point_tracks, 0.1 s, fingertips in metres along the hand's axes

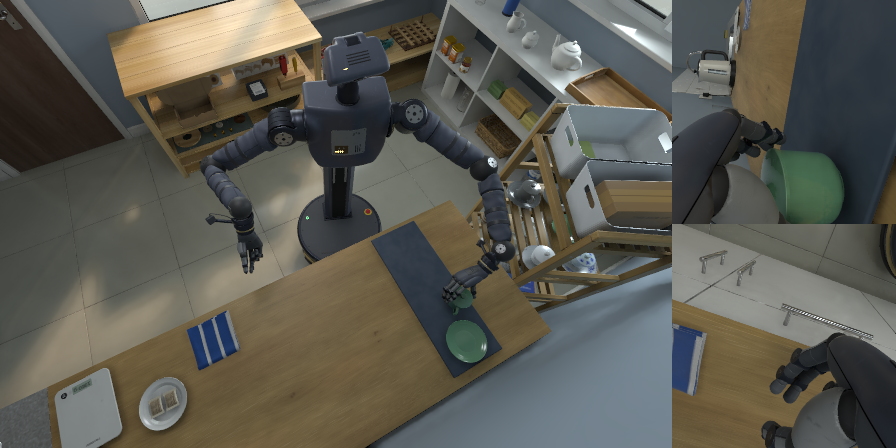R -305 156 1097, 10 99 -13, -5 14 99, 24, tips 15 27 124, 24 66 125, 6 66 126, -10 40 66, -22 39 59. L 445 260 1154, -4 90 43, 99 0 11, 95, tips 15 9 124, 21 -100 126, 4 -102 126, -13 -103 122, -28 -101 104. Base. Camera 1201, 1 -45 -89
0: (243.9, 233.8, 1.112)
1: (244.8, 268.4, 1.075)
2: (247.7, 268.4, 1.119)
3 thumb: (0.015, 0.027, 0.124)
4 index: (0.024, 0.066, 0.125)
5 middle: (0.006, 0.066, 0.126)
6 ring: (-0.010, 0.040, 0.066)
7 little: (-0.022, 0.039, 0.059)
10: (465.5, 266.9, 1.103)
11: (473.3, 294.5, 1.160)
12: (443.0, 295.3, 1.148)
13 thumb: (0.015, 0.009, 0.124)
14 index: (0.021, -0.100, 0.126)
15 middle: (0.004, -0.102, 0.126)
16 ring: (-0.013, -0.103, 0.122)
17 little: (-0.028, -0.101, 0.104)
base: (0.000, 0.000, 0.000)

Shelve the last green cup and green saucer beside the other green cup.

0: (243.8, 233.8, 1.113)
1: (244.7, 268.4, 1.075)
2: (247.6, 268.3, 1.119)
3 thumb: (0.015, 0.028, 0.124)
5 middle: (0.006, 0.067, 0.126)
7 little: (-0.021, 0.039, 0.059)
10: (468.8, 266.6, 1.078)
11: (475.1, 293.0, 1.144)
12: (444.4, 293.7, 1.132)
14 index: (0.021, -0.102, 0.126)
15 middle: (0.004, -0.102, 0.125)
17 little: (-0.028, -0.102, 0.104)
